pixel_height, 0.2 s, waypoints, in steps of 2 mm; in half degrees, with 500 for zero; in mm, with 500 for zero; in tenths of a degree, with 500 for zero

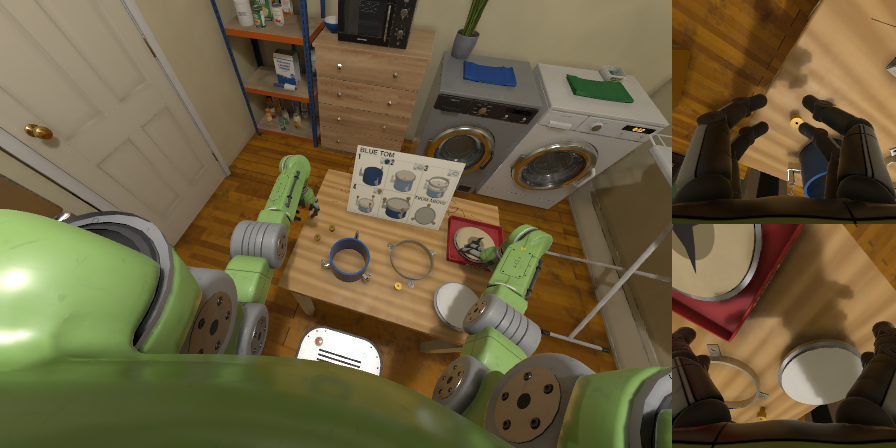R 526 796 273, 0 100 1, 37 1 -93, 126, tips 18 -97 131, 18 98 132, -18 97 132, -18 -96 133. L -124 757 504, 0 100 0, 96 0 26, 38, tips 19 27 146, 18 -27 147, -18 -27 146, -18 27 147. Base. Camera 1629, 0 86 51, 100 0 0

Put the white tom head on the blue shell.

R477270415500500500500i500500500m500500500r500499499 L304212435500500500499t500500500i500501500r500499500 B476523483
